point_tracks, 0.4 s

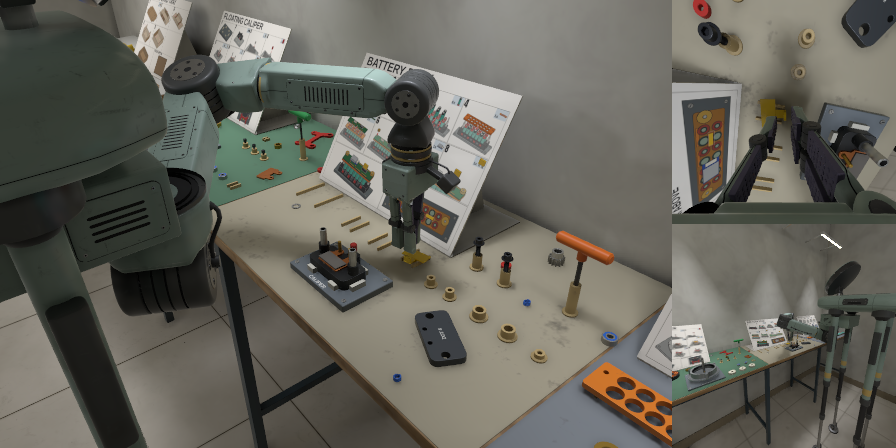R 126 22 937, 5 85 52, -68 41 -61, 18. Base. Camera 572, -5 -85 -52
0: (409.6, 172.5, 0.875)
1: (414.8, 231.1, 0.948)
2: (401.6, 240.4, 0.925)
base: (0.000, 0.000, 0.000)

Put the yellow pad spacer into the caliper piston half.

0: (408.2, 181.8, 0.884)
1: (413.6, 239.1, 0.958)
2: (400.6, 248.6, 0.935)
